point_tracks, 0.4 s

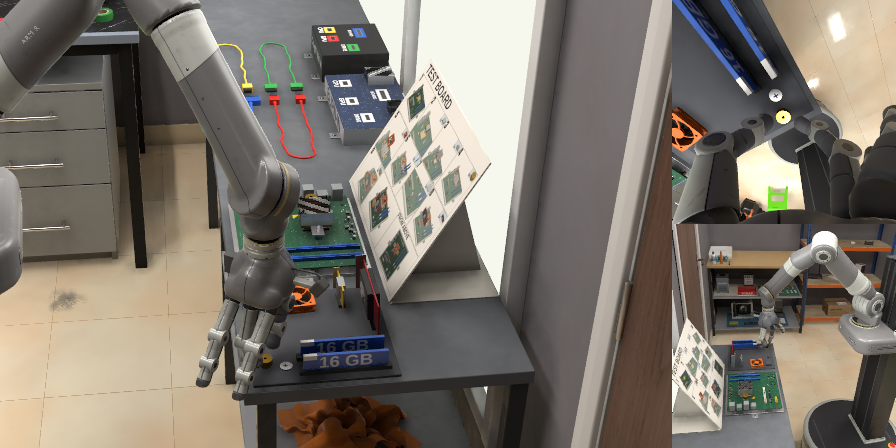R -110 187 1717, -3 85 52, -45 45 -77, 28, tips 0 -27 176, 30 124 157, 0 24 178, -30 125 157. Camera 1106, 3 -85 -52
0: (263.0, 280.4, 1.655)
1: (270.8, 336.8, 1.735)
2: (255.4, 353.6, 1.699)
3: (0.000, -0.027, 0.176)
4: (0.030, 0.124, 0.157)
5: (0.000, 0.024, 0.178)
6: (-0.030, 0.125, 0.157)

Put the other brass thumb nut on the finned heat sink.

0: (263.4, 288.6, 1.662)
1: (271.0, 344.5, 1.743)
2: (255.9, 361.0, 1.707)
3: (0.000, -0.026, 0.176)
5: (0.000, 0.023, 0.178)
